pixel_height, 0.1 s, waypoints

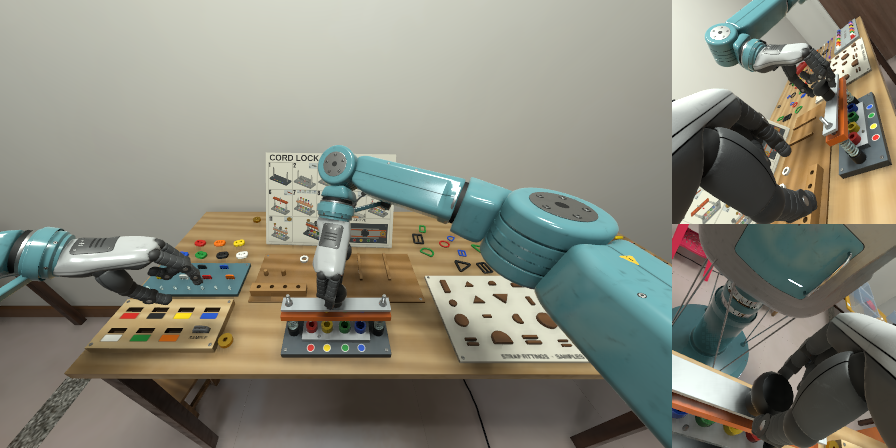R -3 345 268, 0 100 0, -28 0 -96, 24, tips 15 19 125, 15 74 126, 6 43 74. L -255 296 236, 34 93 15, -84 37 -39, 25, tips 15 -19 125, 16 -74 126, 6 -44 74. Base. Head 0 35. Camera 499, 0 58 81, 100 0 0

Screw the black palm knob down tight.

R333290154500538500482t502524493i503477493m500500498 L179287202500499500499t500500500i500501500m500500499 B500500499 E500501
